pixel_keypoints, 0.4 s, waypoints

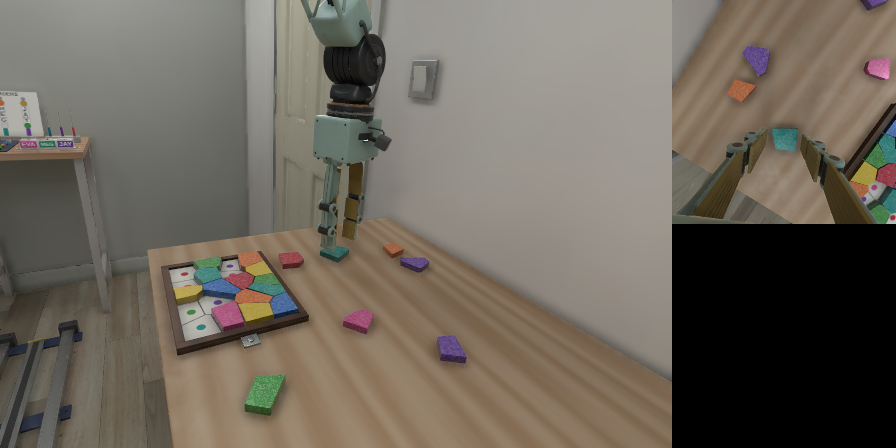R 8 19 774, -8 93 37, -58 26 -77, 66. Camera 356, 7 -93 -37

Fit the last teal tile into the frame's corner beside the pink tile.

R506446511513518510490535511
